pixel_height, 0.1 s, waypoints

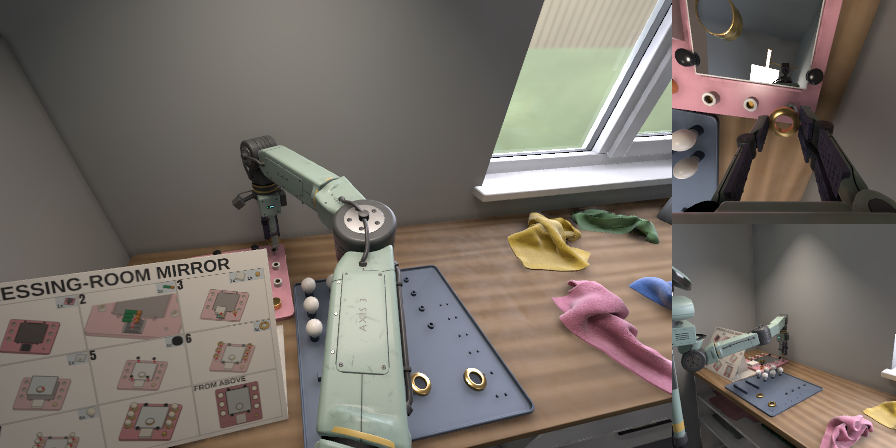R -178 464 613, 0 100 -1, -38 1 93, 38. Base. Camera 549, 0 57 83, 100 0 0

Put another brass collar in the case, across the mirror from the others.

R272239066501500500492 B500500500
